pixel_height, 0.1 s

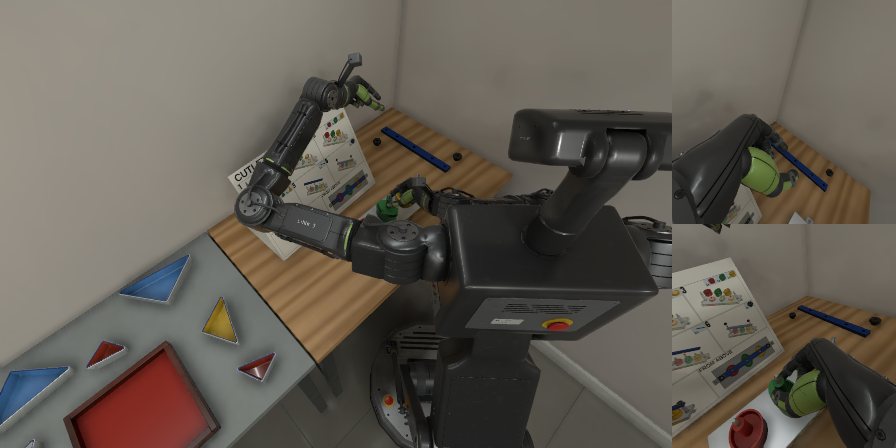R 112 775 633, -71 68 15, 21 1 98, 6, tips 15 31 124, 16 59 125, 7 45 63, -10 42 56, -22 42 51. L 80 564 807, 76 64 10, 12 1 -99, 18, tips 15 -24 124, 15 -70 126, 7 -44 74, -10 -40 66, -21 -39 59. Base. Camera 886, -5 81 58, 100 6 0

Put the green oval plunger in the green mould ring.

R389197106500511500494t501513496i502487495m500500500r500500500l501500500 L377101322500500500499t500499500i501500500m500500500r500500500l499500500 B500500500
